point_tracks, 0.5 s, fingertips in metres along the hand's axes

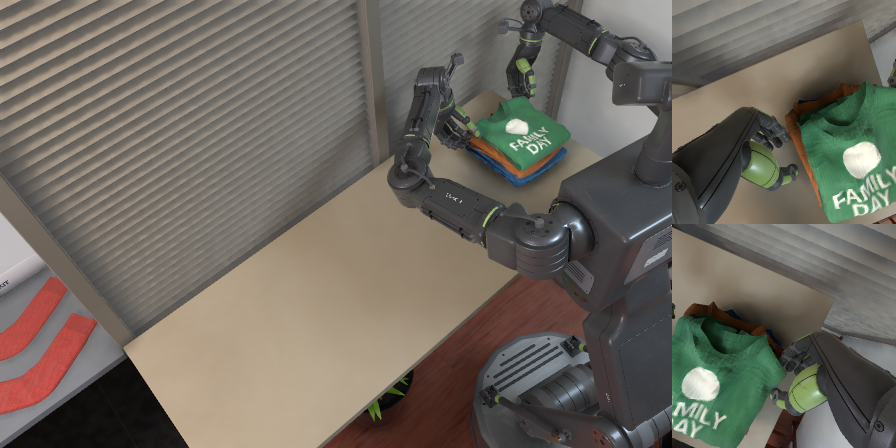R 517 -353 1689, 26 97 2, -34 7 94, 33, tips 14 23 124, 21 71 125, 4 71 125, -12 72 122, -27 74 109. L 353 -231 1616, 77 58 25, 34 -5 -94, 34, tips 14 -23 124, 21 -72 126, 4 -71 125, -13 -72 122, -27 -74 110. Base. Camera 1290, -12 -60 -79
0: (513.4, 51.3, 1.687)
1: (530.6, 91.3, 1.664)
2: (518.3, 96.5, 1.714)
3 thumb: (0.014, 0.023, 0.124)
4 index: (0.021, 0.071, 0.125)
5 middle: (0.004, 0.071, 0.125)
6 ring: (-0.012, 0.072, 0.122)
7 little: (-0.027, 0.074, 0.109)
10: (436.3, 105.5, 1.587)
11: (475.7, 132.5, 1.591)
12: (464.4, 136.4, 1.641)
13 thumb: (0.014, -0.023, 0.124)
14 index: (0.021, -0.072, 0.126)
15 middle: (0.004, -0.071, 0.125)
16 ring: (-0.013, -0.072, 0.122)
17 little: (-0.027, -0.074, 0.110)
base: (0.000, 0.000, 0.000)

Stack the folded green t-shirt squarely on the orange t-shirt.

0: (518.0, 47.1, 1.693)
1: (535.5, 86.9, 1.670)
2: (522.7, 92.3, 1.722)
3 thumb: (0.015, 0.022, 0.124)
4 index: (0.021, 0.072, 0.125)
5 middle: (0.004, 0.072, 0.125)
6 ring: (-0.012, 0.073, 0.122)
10: (430.0, 109.8, 1.580)
11: (469.7, 136.8, 1.584)
12: (458.2, 140.7, 1.636)
13 thumb: (0.015, -0.022, 0.124)
14 index: (0.021, -0.072, 0.125)
15 middle: (0.004, -0.072, 0.125)
16 ring: (-0.013, -0.073, 0.122)
